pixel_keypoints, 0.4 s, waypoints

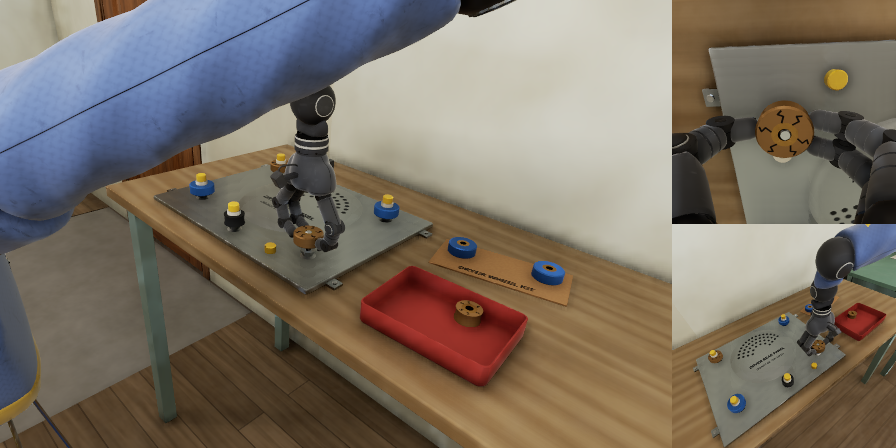R -52 29 898, -5 89 45, -66 -37 66, 49, tips 0 -37 163, 15 34 160, -15 34 160. Base. Camera 466, 6 -89 -45

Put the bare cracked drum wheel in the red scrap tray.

R482410466488509473470493463t500510497i500494499m500493498 B500500500
